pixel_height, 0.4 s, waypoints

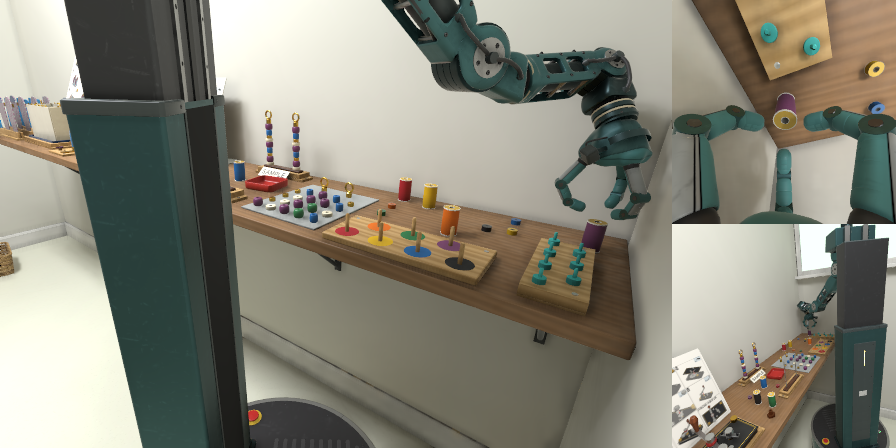R 479 204 618, 10 99 2, -8 -1 100, 49, tips 0 -33 137, 28 16 137, -28 16 137. Base. Camera 278, 1 36 93, 100 -3 0

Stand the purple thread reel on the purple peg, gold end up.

R599214069500500500501t500500501i500500500m500500500 B500500500
